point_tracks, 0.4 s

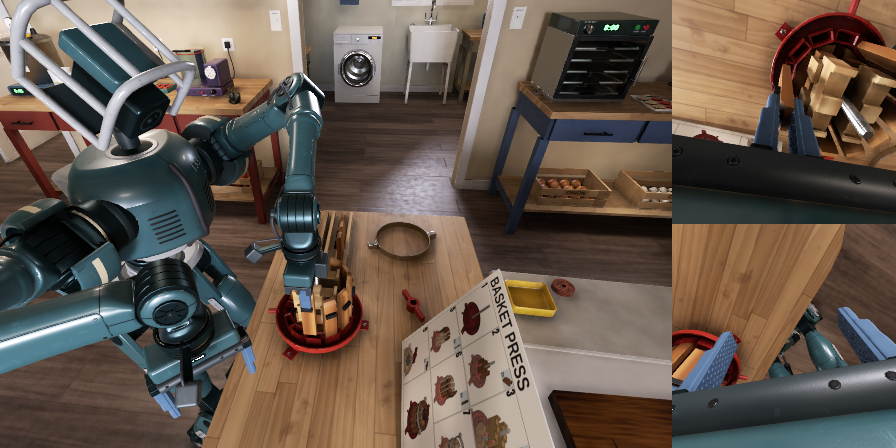R -185 243 514, 4 79 61, -83 36 -42, 106. L -58 147 674, 2 79 61, 11 -61 78, 11. Base. Camera 1504, -2 -79 -61
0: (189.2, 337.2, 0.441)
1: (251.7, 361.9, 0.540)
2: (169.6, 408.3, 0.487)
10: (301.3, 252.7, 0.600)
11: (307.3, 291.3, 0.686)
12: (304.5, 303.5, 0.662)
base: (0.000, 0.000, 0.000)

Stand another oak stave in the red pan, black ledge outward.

0: (189.0, 337.2, 0.441)
1: (251.5, 361.9, 0.540)
2: (169.4, 408.3, 0.487)
10: (303.7, 255.7, 0.605)
11: (309.0, 295.8, 0.686)
12: (307.3, 303.7, 0.670)
